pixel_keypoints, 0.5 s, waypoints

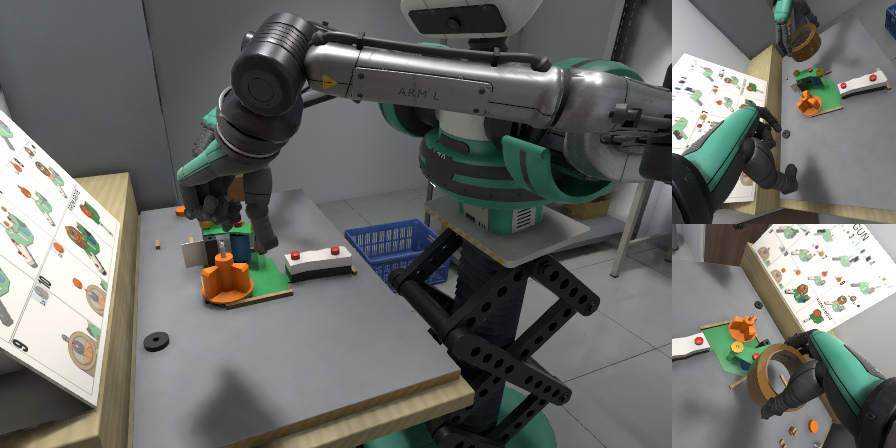R -182 -101 800, 1 90 43, -61 35 -71, 96, tips 16 -11 123, 22 106 124, 3 107 125, -13 104 122, -28 101 104. L -104 17 491, 0 90 44, 67 33 -67, 37, tips 15 -11 113, 15 -83 114, 7 -44 74, -10 -40 66, -21 -39 60. Base. Camera 440, -1 -90 -43

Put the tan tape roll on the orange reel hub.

R380340353416440364360468364t498530504i499484504m500490501r501494501l500500500 L397363500420534503395509497t499500500i500500500m500500500r500500500l501500500 B500500500
